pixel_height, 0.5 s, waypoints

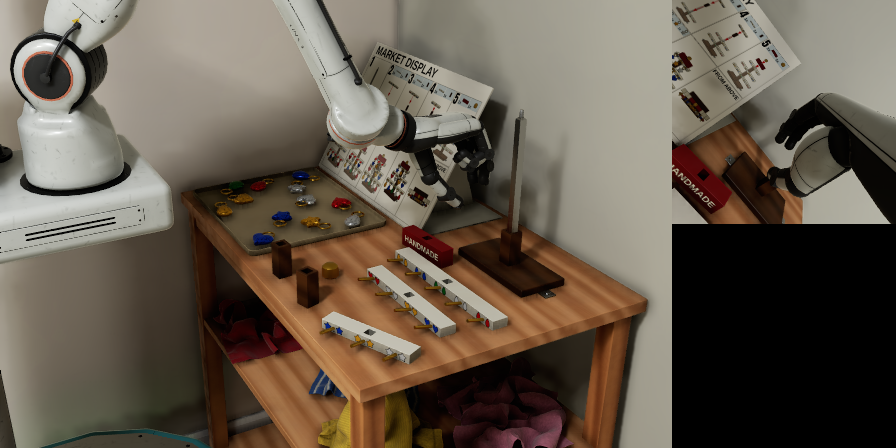R 221 577 1405, 47 87 11, 63 -43 65, 43, tips 21 34 177, 33 98 178, 9 99 178, -14 57 94, -30 55 84. Camera 726, -1 42 91, 100 1 0

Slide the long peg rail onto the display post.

R458237101505517553499t500500500i500499501r500500500l500500500
